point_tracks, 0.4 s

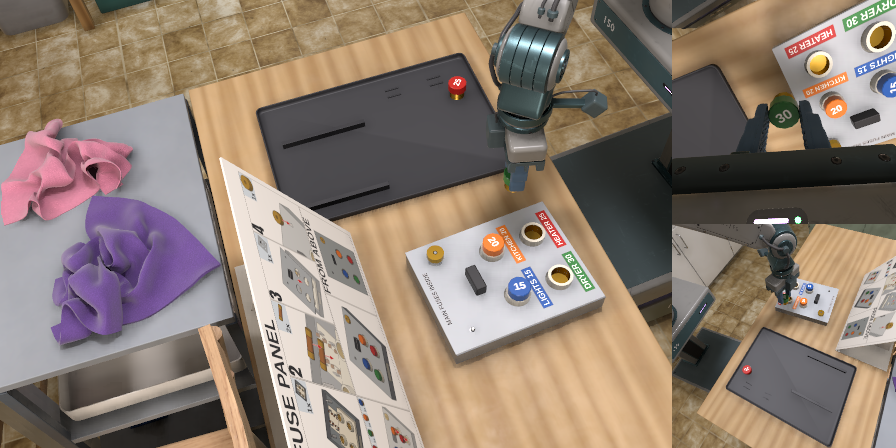R 258 -74 1064, 11 55 83, 0 83 -55, 31. Camera 999, -11 -55 -83
0: (522.3, 115.5, 0.965)
1: (511.9, 157.6, 1.078)
2: (516.7, 185.7, 1.050)

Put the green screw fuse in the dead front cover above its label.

0: (551.7, 156.5, 0.936)
1: (530.2, 201.0, 1.045)
2: (550.6, 219.8, 1.025)
